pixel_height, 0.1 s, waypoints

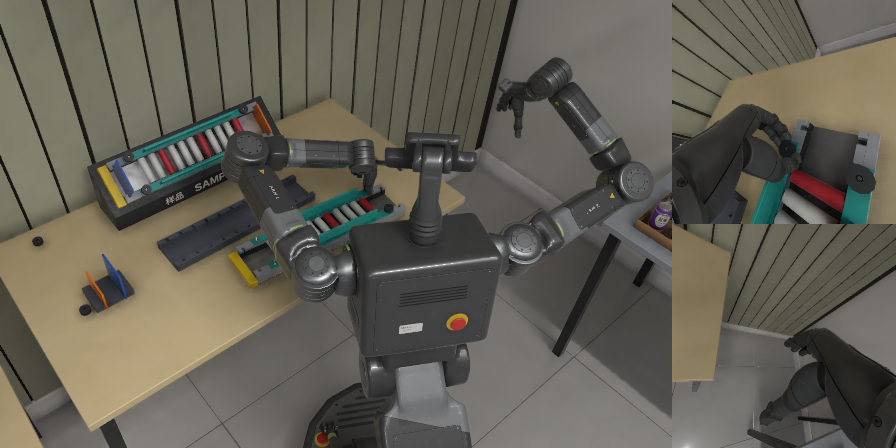R 492 993 1380, 0 100 0, -19 0 98, 96, tips 15 -12 123, 21 106 124, 4 106 125, -13 107 122, -28 104 102. L 130 1206 1338, 0 100 0, -17 0 -98, 20, tips 24 -30 123, 23 -66 125, 5 -63 124, -10 -43 56, -22 -42 51. Base. Camera 1260, 2 71 70, 100 -3 0

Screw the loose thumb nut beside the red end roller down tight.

R509119267500500500500t500500500 L367186055500501500513t494507500i500495500m501491501r500501502l501502503 B500500500
